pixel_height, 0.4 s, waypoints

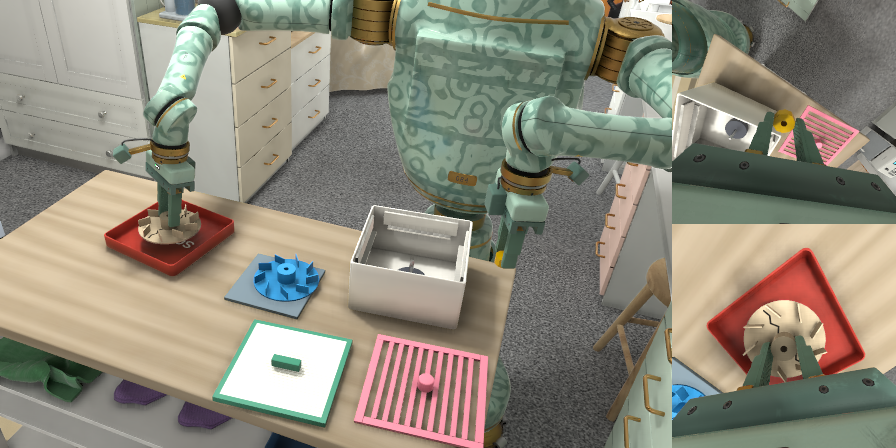R -301 633 960, -11 99 -9, -62 0 78, 33. L 281 535 733, 0 100 -1, 0 -1 -100, 28. Base. Camera 693, 2 56 83, 100 -3 0

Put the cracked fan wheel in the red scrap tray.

R169225033500500500495 L505252157500500500494
